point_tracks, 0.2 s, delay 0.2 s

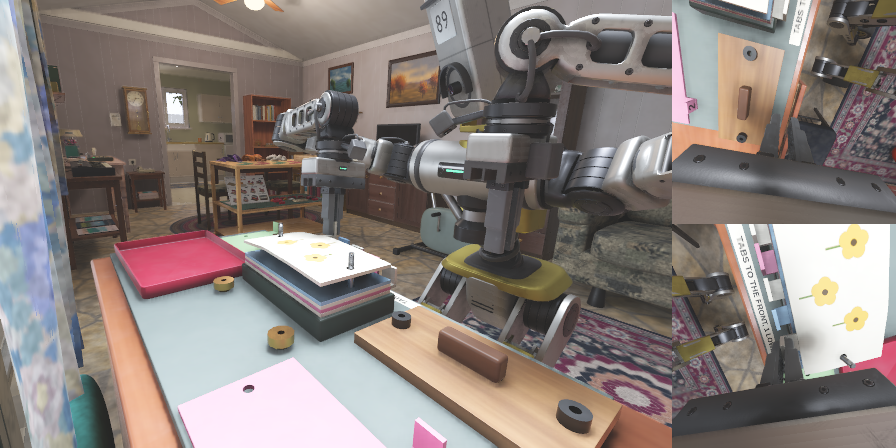R -8 7 620, -5 100 8, -79 1 -61, 4. L 193 19 403, -2 97 24, 79 -13 60, 12. Base. Camera 255, 2 -97 -24
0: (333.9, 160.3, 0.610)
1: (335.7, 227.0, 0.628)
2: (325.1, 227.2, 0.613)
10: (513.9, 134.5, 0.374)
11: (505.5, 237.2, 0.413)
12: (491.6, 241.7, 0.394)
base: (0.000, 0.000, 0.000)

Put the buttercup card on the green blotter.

0: (334.0, 154.2, 0.608)
1: (334.9, 221.3, 0.624)
2: (326.0, 221.4, 0.612)
10: (513.8, 134.5, 0.374)
11: (505.5, 237.2, 0.413)
12: (491.6, 241.7, 0.394)
